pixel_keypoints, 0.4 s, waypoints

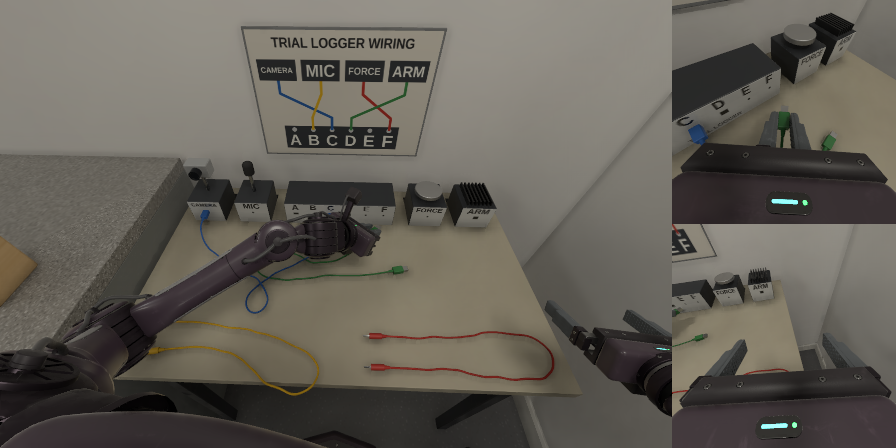R 415 146 458, 13 -30 95, 99 10 -10, 110. L 88 16 690, 57 -4 82, 72 51 -47, 16. Base. Head 17 47. Camera 596, 0 -68 -73

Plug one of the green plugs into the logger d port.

R826721500 L510526476525509512517507493 B500500500 E499500
